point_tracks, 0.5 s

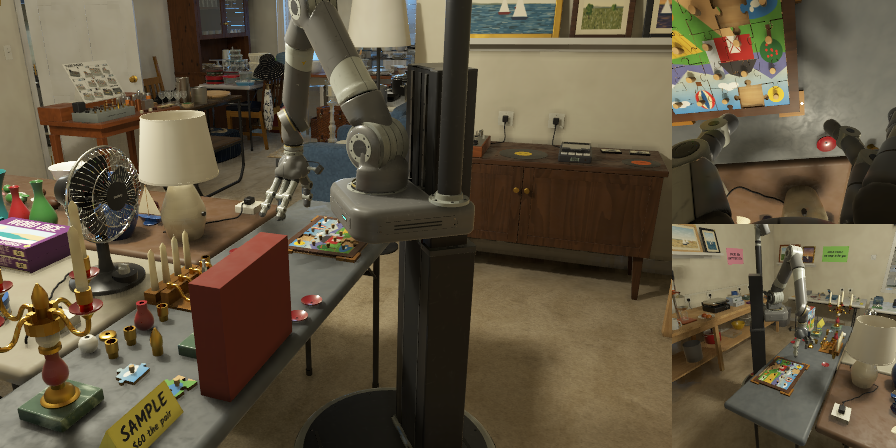R -133 -53 1860, -2 93 36, -51 31 -80, 113, tips 0 -73 176, 30 125 157, 0 64 178, -30 125 157. Base. Camera 722, -2 -94 -34
0: (292.9, 169.8, 1.816)
1: (304.8, 200.5, 1.914)
2: (281.1, 212.3, 1.807)
3: (0.000, -0.073, 0.176)
4: (0.030, 0.125, 0.157)
5: (0.000, 0.064, 0.178)
6: (-0.030, 0.125, 0.157)
base: (0.000, 0.000, 0.000)

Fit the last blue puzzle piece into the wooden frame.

0: (273.6, 171.4, 1.689)
1: (277.6, 205.5, 1.776)
2: (266.9, 215.7, 1.687)
3: (0.000, -0.057, 0.176)
5: (0.000, 0.041, 0.178)
base: (0.000, 0.000, -0.001)
